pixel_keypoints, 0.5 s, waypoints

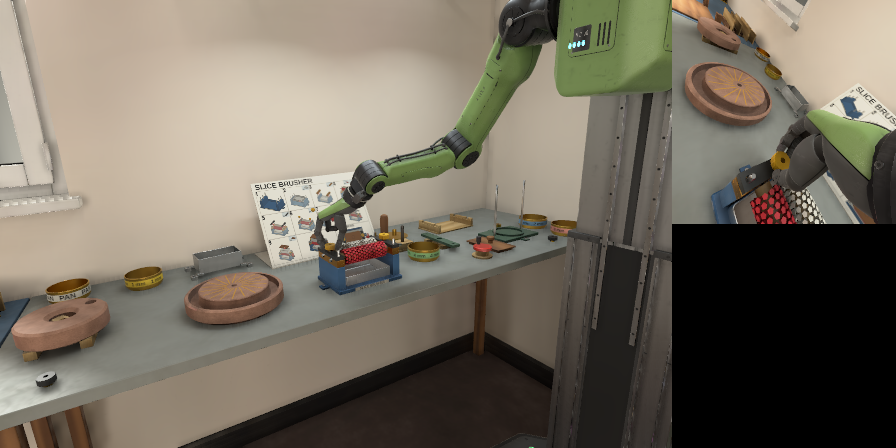R -13 56 1054, -1 95 31, -91 -13 39, 22, tips 15 29 124, 24 67 125, 6 66 125, -9 41 61. Base. Camera 438, -5 -97 -25

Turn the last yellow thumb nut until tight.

R490464520493529494493527504t502516495i499493498m500492497r500501496 B500500500
